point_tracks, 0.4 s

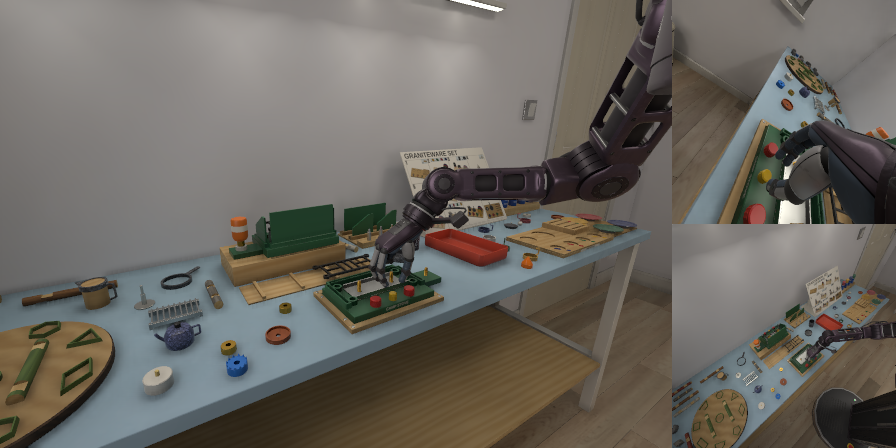R 112 107 635, 1 96 29, -97 9 -24, 24, tips 12 21 105, 20 58 105, 5 58 105, -9 34 56, -18 33 50. Base. Camera 355, -1 -96 -29
0: (394.7, 218.8, 0.600)
1: (402.8, 276.4, 0.640)
2: (381.8, 279.3, 0.629)
3: (0.012, 0.021, 0.105)
4: (0.020, 0.058, 0.105)
5: (0.005, 0.058, 0.105)
6: (-0.009, 0.034, 0.056)
7: (-0.018, 0.033, 0.050)
base: (0.000, 0.000, 0.000)

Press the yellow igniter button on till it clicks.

0: (394.8, 220.7, 0.601)
1: (402.9, 278.1, 0.641)
2: (381.9, 281.0, 0.630)
